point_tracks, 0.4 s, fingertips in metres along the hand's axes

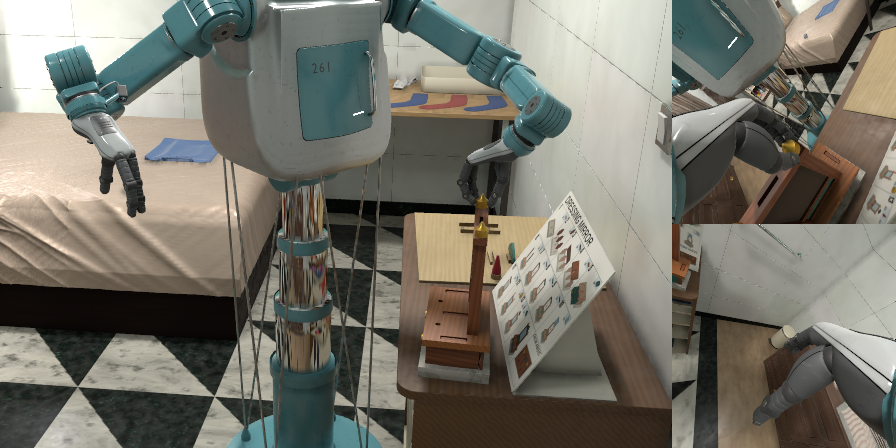R -355 -45 1263, -1 92 38, 65 30 -70, 96, tips 15 -12 123, 21 106 124, 4 106 125. L 294 -51 1536, -4 92 40, 86 23 -46, 19, tips 15 -30 125, 24 -63 126, 6 -64 125. Base. Camera 832, 1 -93 -38
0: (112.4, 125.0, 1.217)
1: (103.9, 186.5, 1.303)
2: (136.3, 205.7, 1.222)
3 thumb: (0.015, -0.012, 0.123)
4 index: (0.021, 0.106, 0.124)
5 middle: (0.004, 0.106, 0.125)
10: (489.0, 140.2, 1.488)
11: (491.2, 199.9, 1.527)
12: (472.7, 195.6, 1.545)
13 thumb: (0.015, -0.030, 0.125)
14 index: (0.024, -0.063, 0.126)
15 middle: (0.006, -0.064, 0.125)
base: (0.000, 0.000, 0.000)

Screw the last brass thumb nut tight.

0: (112.8, 125.1, 1.217)
1: (104.3, 186.7, 1.303)
2: (136.7, 205.8, 1.223)
10: (488.9, 139.4, 1.491)
11: (492.9, 197.5, 1.538)
12: (470.5, 197.2, 1.534)
13 thumb: (0.016, -0.026, 0.125)
14 index: (0.024, -0.067, 0.126)
15 middle: (0.007, -0.067, 0.125)
